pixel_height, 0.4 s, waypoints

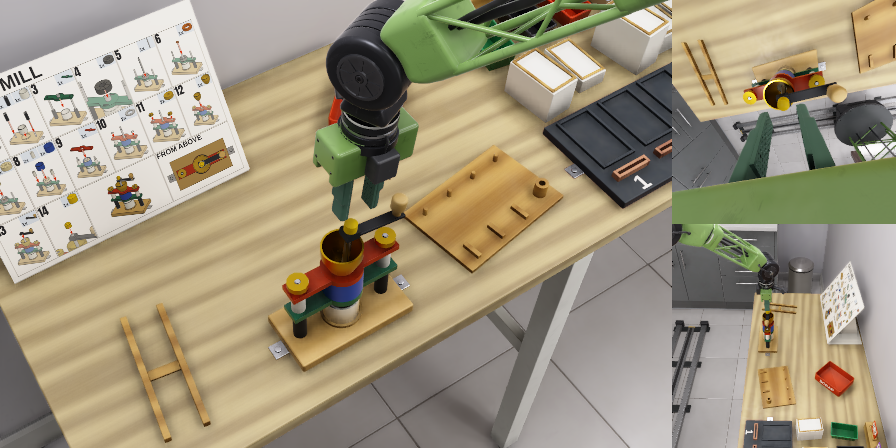R 29 860 681, -9 99 -5, 84 10 54, 32. Base. Camera 1099, 1 79 61, 100 -1 0

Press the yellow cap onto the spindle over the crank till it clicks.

R354191272500500500521 B500500500
